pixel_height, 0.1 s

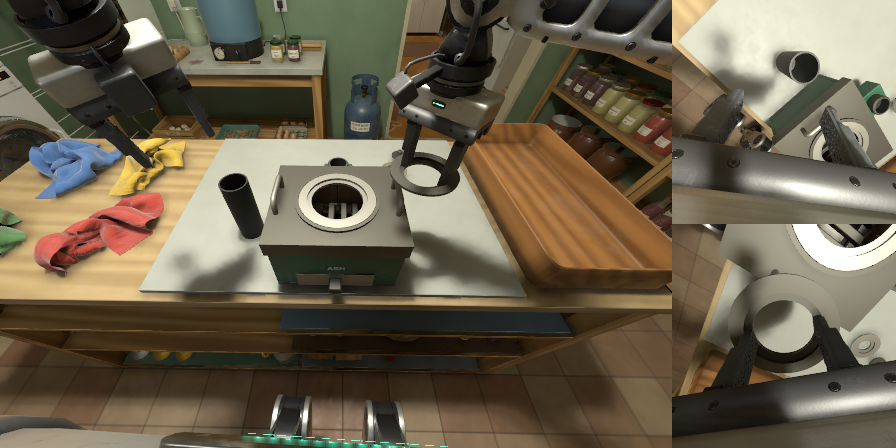R 143 238 318, 1 100 0, -68 0 73, 59. L -222 182 302, 1 97 25, 80 -16 58, 81. Base. Head 3 50. Camera 471, 0 77 64, 100 0 0

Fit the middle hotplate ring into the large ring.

R392165235500488501505 L174141289 B500500500 E499500
